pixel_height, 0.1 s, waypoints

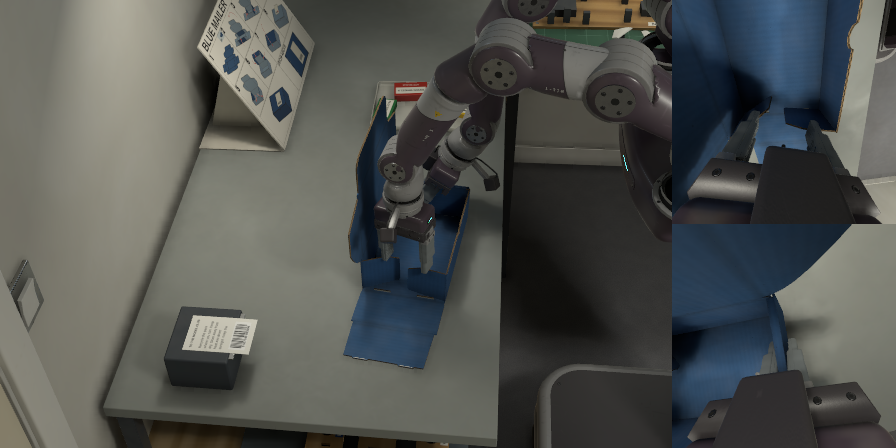R 81 1283 1428, -48 87 11, 28 3 96, 14. L 42 1237 1220, 2 100 -2, 86 -3 -50, 68. Base. Camera 1321, -5 68 73, 100 7 0

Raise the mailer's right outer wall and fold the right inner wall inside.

R421201027503500499495 L409262071499500498502 B500500500
